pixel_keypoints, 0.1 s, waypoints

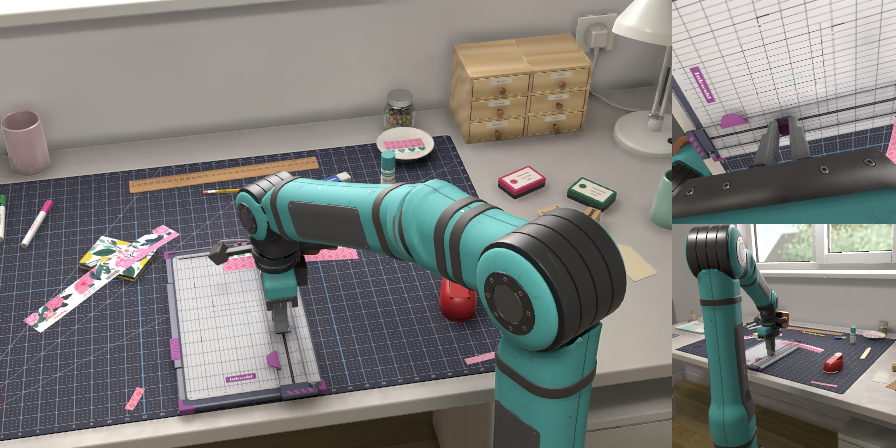R -88 148 1665, 1 78 63, -18 -62 76, 15. Camera 1189, -1 -78 -62

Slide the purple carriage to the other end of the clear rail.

R445601475450695478448681472
